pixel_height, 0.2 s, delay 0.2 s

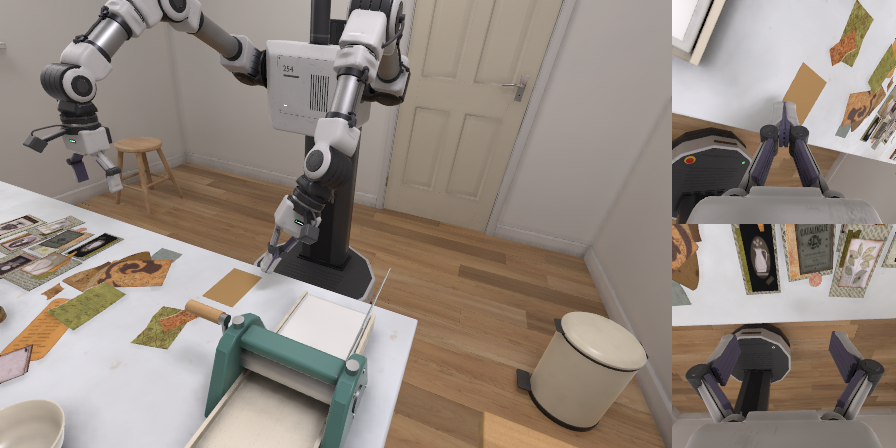R -517 342 714, 0 100 0, -93 0 38, 96. L -101 395 529, -47 86 -21, -86 -50 -13, 0. Camera 457, 4 49 87, 100 -7 0

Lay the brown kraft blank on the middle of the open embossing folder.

R098185115500500500500 L254265050495479530500
